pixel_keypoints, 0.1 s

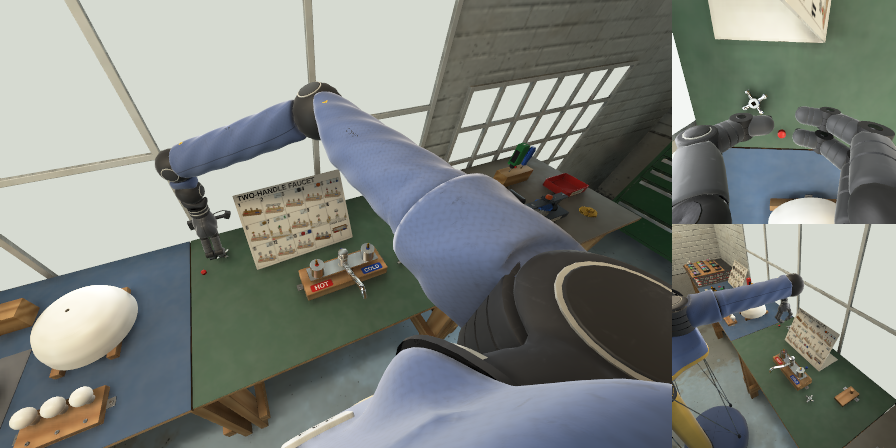R -436 92 950, 0 72 69, 38 64 -67, 23, tips 0 -23 159, 15 22 160, -15 22 160. Base. Camera 850, 0 -70 -71

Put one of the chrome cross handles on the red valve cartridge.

R370501547381528540380538550t500501499i500500500m500500500 B500500500
